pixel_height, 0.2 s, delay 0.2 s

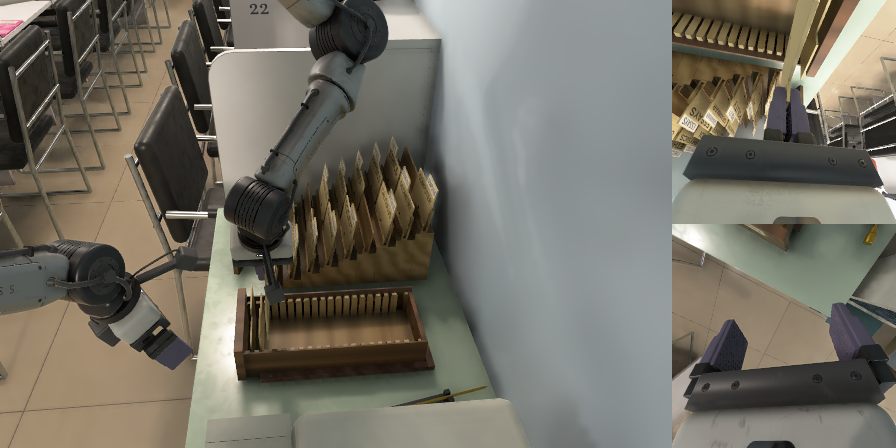R -244 582 496, 29 92 26, 66 0 -75, 94. L -112 603 660, -4 95 31, -100 -1 -10, 3. Base. Camera 780, 1 61 79, 100 -1 0

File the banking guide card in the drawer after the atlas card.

R159332197 L265269170500500500497 B500500500
